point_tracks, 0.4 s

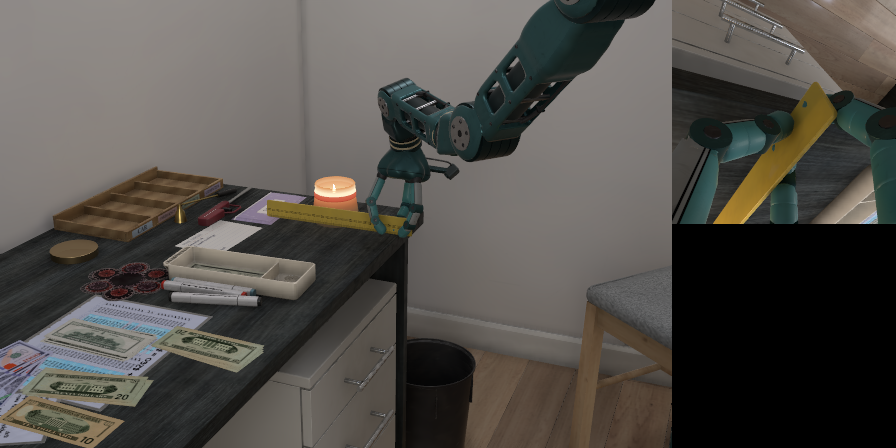R 111 7 1668, -14 99 5, -43 -2 -90, 16, tips 0 -1 149, 20 12 152, -21 12 153. Camera 644, -2 -93 -36
0: (403.8, 163.4, 1.662)
1: (397.9, 227.0, 1.684)
2: (390.7, 226.7, 1.652)
3: (0.000, -0.001, 0.149)
4: (0.020, 0.012, 0.152)
5: (-0.021, 0.012, 0.153)

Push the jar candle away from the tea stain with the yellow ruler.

0: (413.7, 179.3, 1.657)
1: (404.3, 243.7, 1.662)
2: (397.7, 240.7, 1.629)
3: (0.000, 0.016, 0.137)
4: (0.013, 0.008, 0.149)
5: (-0.016, 0.009, 0.151)
